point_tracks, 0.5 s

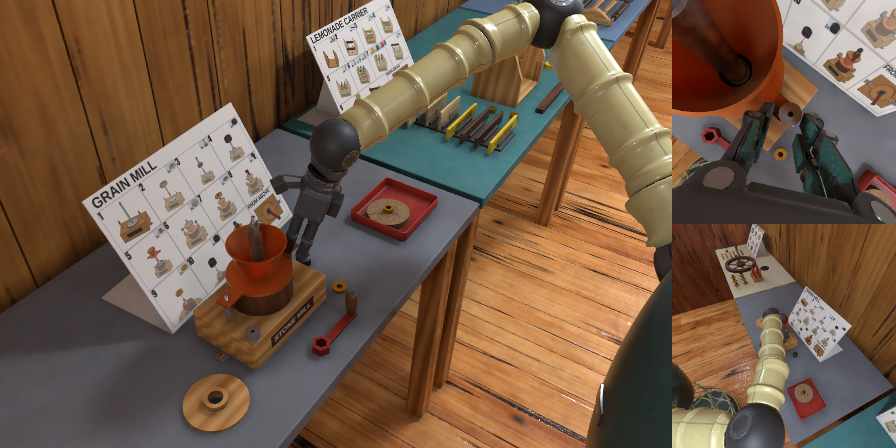R -72 30 1160, -31 70 64, 19 -62 76, 36. Base. Camera 903, 0 -77 -63
0: (315.6, 192.6, 1.083)
1: (294.3, 248.1, 1.139)
2: (301.1, 229.4, 1.182)
base: (0.000, 0.000, 0.000)

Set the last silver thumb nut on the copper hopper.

0: (318.8, 177.7, 1.060)
1: (299.5, 236.0, 1.116)
2: (303.7, 216.5, 1.158)
